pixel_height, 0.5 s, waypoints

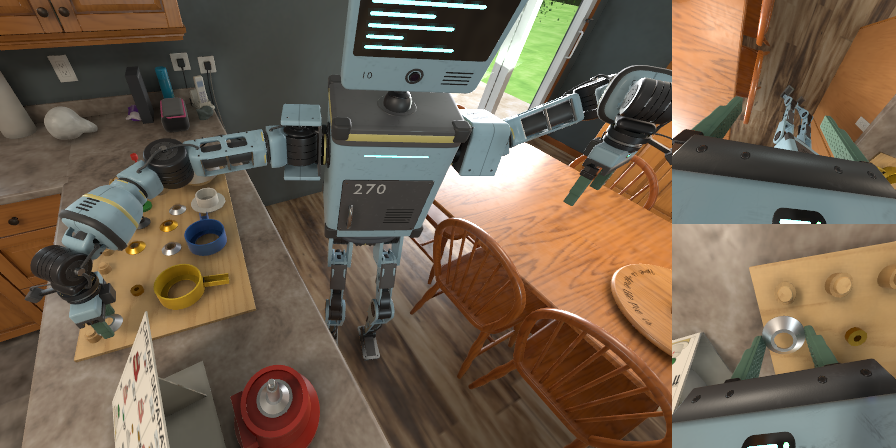R -505 723 383, 0 100 -2, -44 2 90, 55. L 597 408 573, 0 100 0, -84 0 -54, 110. Base. Camera 797, 4 69 72, 100 -6 0

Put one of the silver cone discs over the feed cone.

R108297229501484500496 L584191388500500500500 B500500500
